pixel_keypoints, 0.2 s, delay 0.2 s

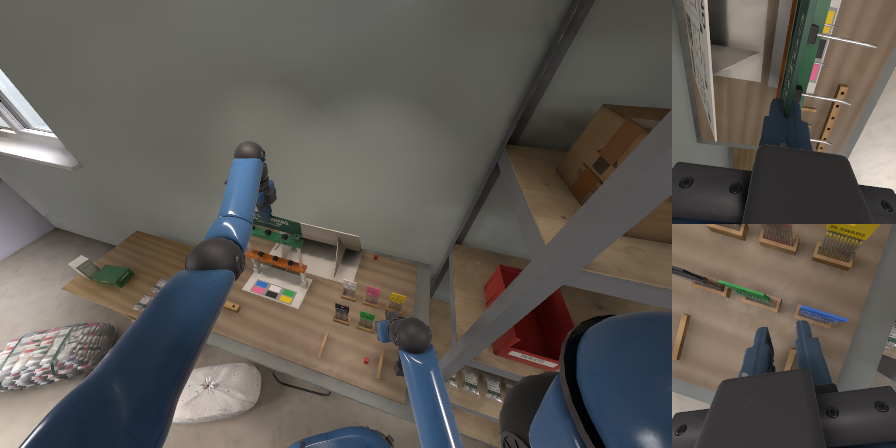R 153 314 732, -6 31 95, 99 -11 10, 24. L -231 -22 792, 0 73 69, -34 65 -68, 3. Base. Head -12 44. Camera 1673, 0 -72 -69

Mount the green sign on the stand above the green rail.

R560656500 L424445512431491515433487506 B500500500
